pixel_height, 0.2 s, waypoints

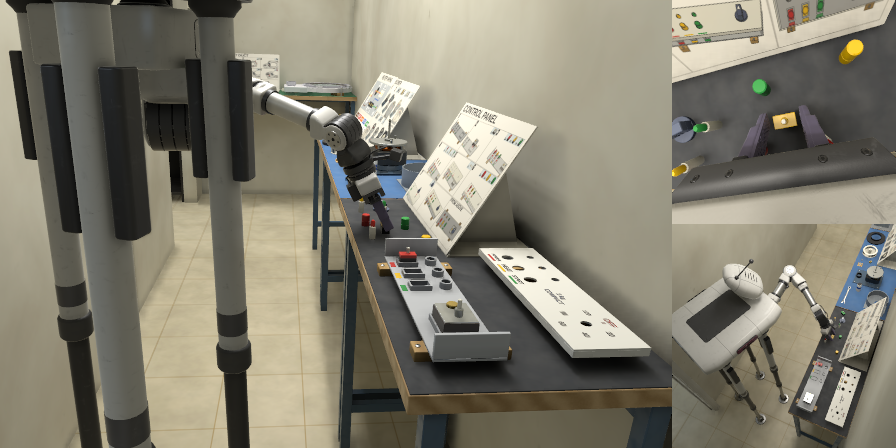R 124 380 1166, 46 89 3, 8 -1 -100, 42. Base. Camera 405, 1 32 95, 100 -3 0

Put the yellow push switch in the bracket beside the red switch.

R385220026501501499460 B500500500
